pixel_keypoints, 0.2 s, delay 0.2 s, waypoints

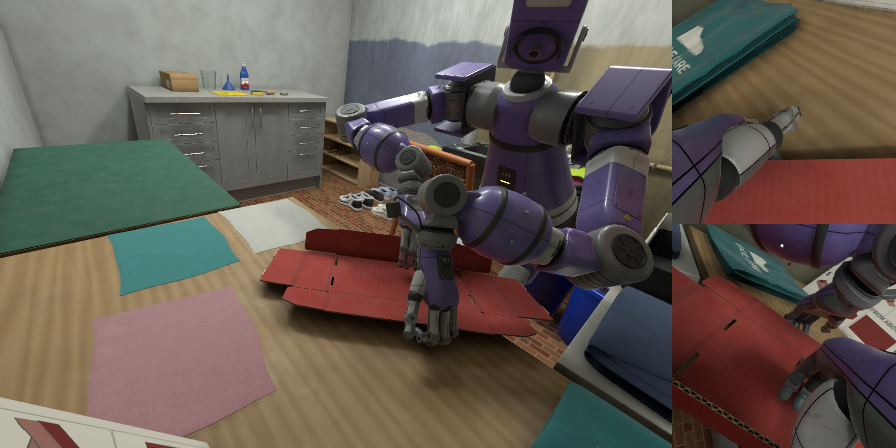R 171 75 695, -10 95 31, -9 30 -95, 68, tips 15 -2 124, 21 82 126, 2 80 126, -13 82 123. L 125 167 548, -36 75 55, -32 -66 68, 0, tips 65 -96 80, 23 -81 105, 5 -84 111, -14 -78 106. Base. Camera 406, 8 -88 -46

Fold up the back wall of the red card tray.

R584474490571535511578568476t500490499i500514500m502517500r500515499 L606572500t501501500i500500500m500499501r500501500 B500500500
